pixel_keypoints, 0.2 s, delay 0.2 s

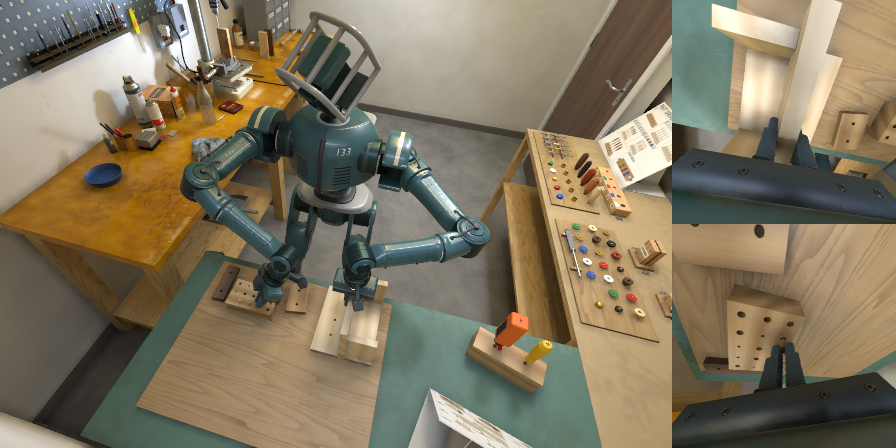R -230 233 989, -46 67 58, 27 72 -64, 6. L 45 223 934, -6 68 73, -97 -21 13, 18. Base. Camera 978, 5 -67 -74

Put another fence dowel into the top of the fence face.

R439569471436604483437611487 L518581503510615502517617504 B500500500
